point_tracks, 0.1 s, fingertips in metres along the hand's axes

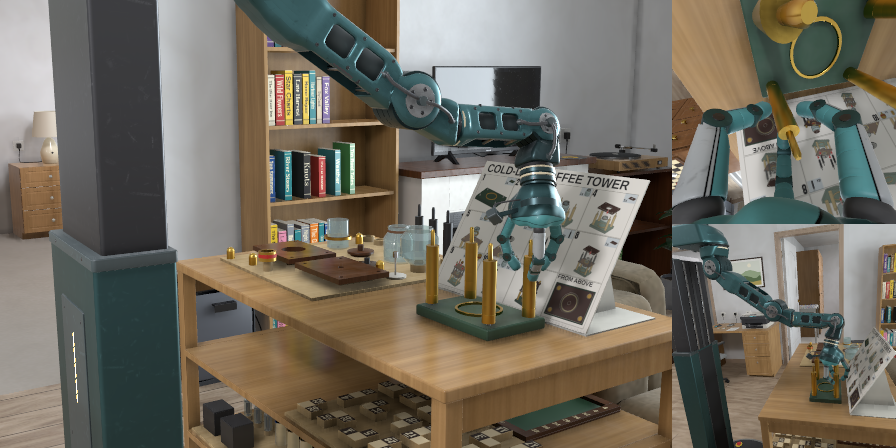R 346 75 1474, 2 90 44, 4 -45 89, 35, tips 0 -26 152, 22 13 153, -22 13 153. Base. Camera 1273, -1 -98 -18
0: (535.7, 203.8, 1.421)
1: (532.2, 272.7, 1.450)
2: (527.1, 257.5, 1.499)
3 thumb: (0.000, -0.026, 0.152)
4 index: (0.022, 0.013, 0.153)
5 middle: (-0.022, 0.013, 0.153)
base: (0.000, 0.000, 0.000)

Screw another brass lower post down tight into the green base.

0: (544.9, 203.0, 1.427)
1: (539.3, 271.7, 1.454)
2: (519.8, 257.7, 1.497)
4 index: (0.022, 0.013, 0.152)
